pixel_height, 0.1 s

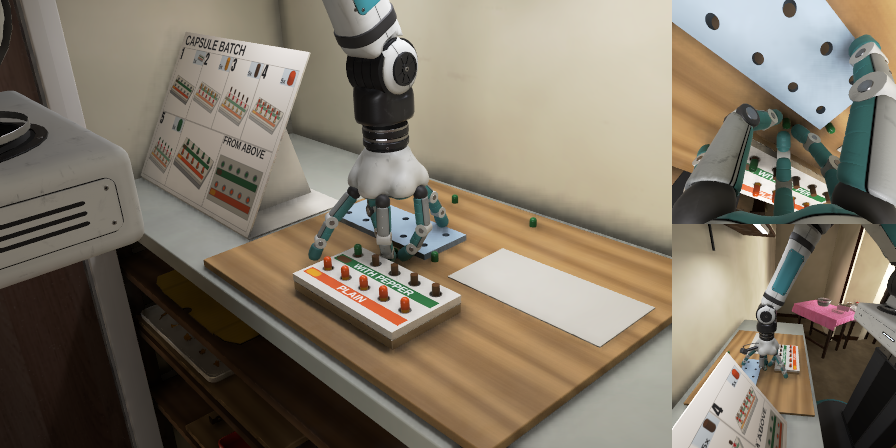R 43 424 836, 0 100 0, 39 0 -92, 17, tips 0 -17 146, 99 -32 139, 10 15 147, -9 11 145, -101 -33 138. Base. Camera 451, -3 41 91, 100 8 0

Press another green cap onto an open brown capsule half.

R391247027500500500501t500499500i500500500m501501500r500501500l500500500 B500500500
